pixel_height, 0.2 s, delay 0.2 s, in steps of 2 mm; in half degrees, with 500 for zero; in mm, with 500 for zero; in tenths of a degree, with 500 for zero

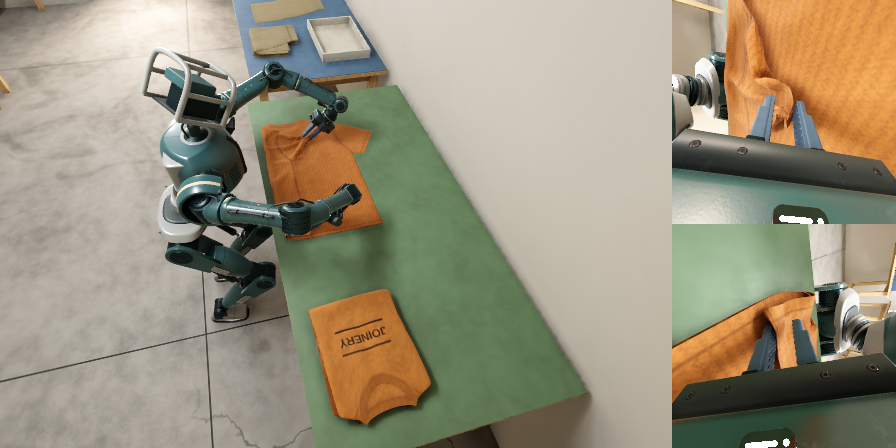R -66 1113 830, -74 65 -20, -63 -76 -16, 22. L -91 1108 1332, -70 70 -17, 67 72 17, 24. Base. Camera 1943, 3 80 60, 100 -3 0

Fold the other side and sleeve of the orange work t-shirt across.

R310224416502500492505 L309134418502500493502 B500500500
